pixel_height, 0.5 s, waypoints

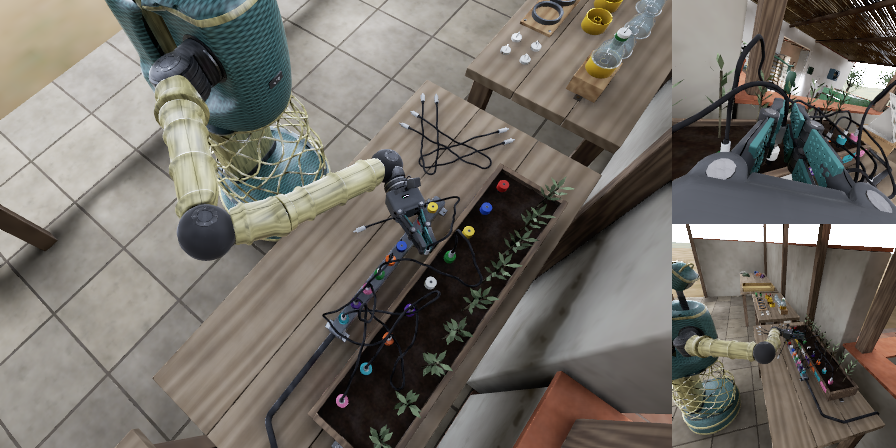R 163 908 353, 35 -1 -94, -94 1 -35, 11. Camera 1100, -5 91 41, 100 5 0

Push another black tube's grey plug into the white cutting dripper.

R433266169499500501489
